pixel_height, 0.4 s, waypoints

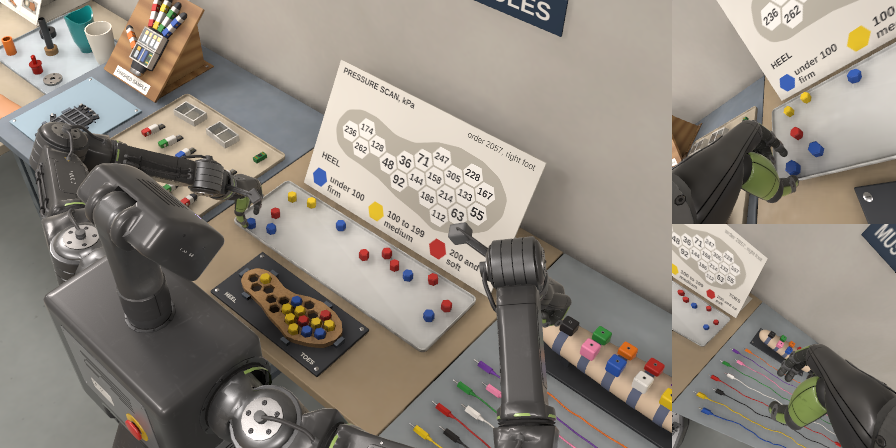R 229 1014 769, -15 98 -11, 70 18 69, 38, tips 15 21 124, 24 73 125, 6 73 125, -10 40 66, -21 39 59. L -248 1335 1343, 0 100 -1, -47 -1 -88, 18, tips 15 -24 125, 15 -70 125, 7 -44 74, -10 -41 66, -21 -39 60. Base. Camera 1373, -3 71 70, 100 4 0

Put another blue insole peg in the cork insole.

R517326359500500500499t500500500i500501500m500500500r500500500l500500500 L250219026500501500487t500490500i500509500m500500500r500500499l500500500 B500500500
